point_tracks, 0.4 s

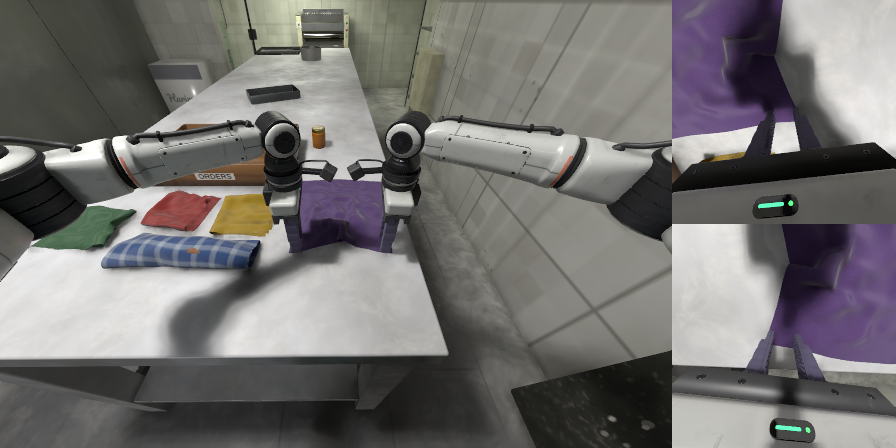R 120 39 548, 1 71 70, 10 -70 71, 36. L -95 41 545, 0 72 70, 5 69 -72, 34. Base. Head 0 45. Camera 428, 0 -71 -71
0: (392.7, 200.5, 0.464)
1: (384.8, 247.9, 0.528)
2: (383.5, 230.7, 0.568)
10: (288.6, 201.0, 0.462)
11: (295.0, 248.3, 0.526)
12: (296.6, 231.8, 0.564)
base: (0.000, 0.000, 0.000)
head: (-0.001, 0.783)

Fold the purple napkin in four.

0: (392.6, 201.3, 0.465)
1: (384.7, 248.2, 0.530)
2: (383.3, 231.5, 0.568)
10: (288.8, 201.4, 0.463)
11: (295.1, 248.4, 0.528)
12: (296.7, 232.0, 0.566)
head: (-0.003, 0.783)
